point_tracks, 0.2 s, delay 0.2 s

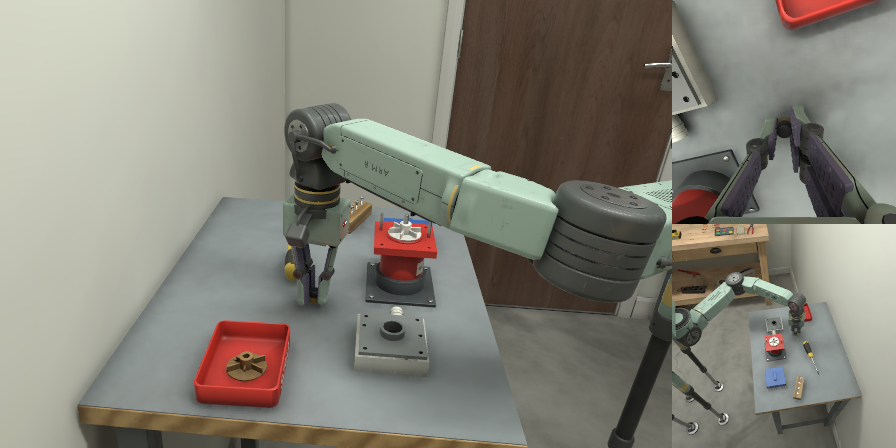R -32 100 818, -4 90 43, -94 -17 28, 13. Base. Camera 473, 4 -90 -43
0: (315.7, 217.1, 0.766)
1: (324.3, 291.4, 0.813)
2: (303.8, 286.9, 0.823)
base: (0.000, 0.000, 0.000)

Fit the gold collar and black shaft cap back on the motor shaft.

0: (333.1, 160.8, 0.743)
1: (336.6, 240.0, 0.791)
2: (323.6, 237.5, 0.797)
